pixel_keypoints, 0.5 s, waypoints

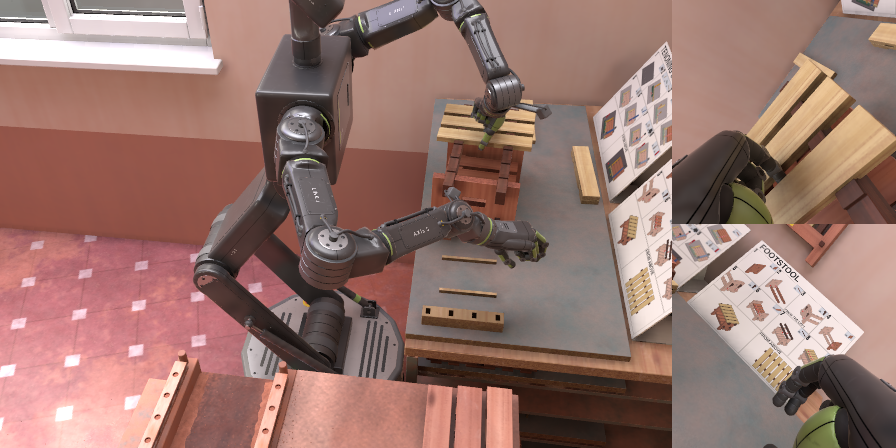R 397 73 1476, 38 67 63, 92 -37 -16, 35, tips 15 22 124, 24 72 125, 7 72 125, -10 40 66, -22 39 59. L 368 -214 1713, -19 69 70, -27 65 -71, 35, tips 13 -10 124, 14 -75 125, 6 -45 62, -10 -43 55, -22 -42 51. Base. Camera 1972, -4 -76 -65

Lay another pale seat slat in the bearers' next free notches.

R672492500t500500500i500500500r500500500l500500499 L663293495645362496646345494t500500500i500502500m500500500r500500500l500500500 B500500500
